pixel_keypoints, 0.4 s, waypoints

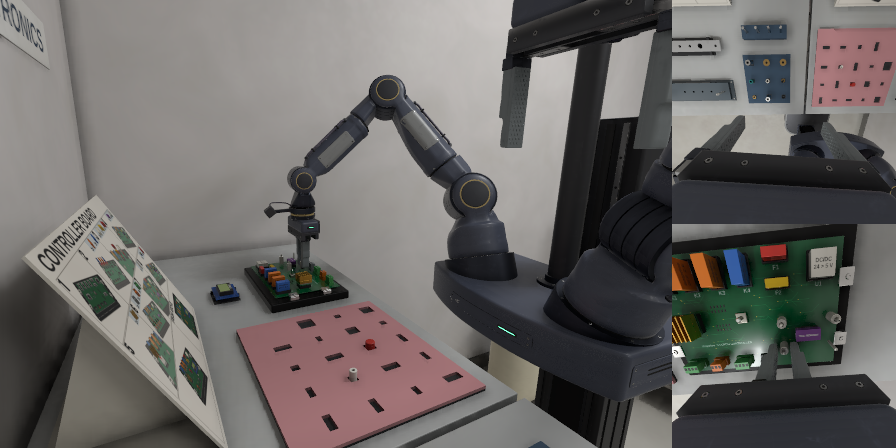R -90 102 975, 0 98 22, -44 -19 87, 18. L 198 -76 301, 0 98 21, -35 -20 91, 110. Base. Camera 347, 1 -98 -21

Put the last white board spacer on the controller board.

R466480494470548490463541499 L753134501670367500821360501 B500500500
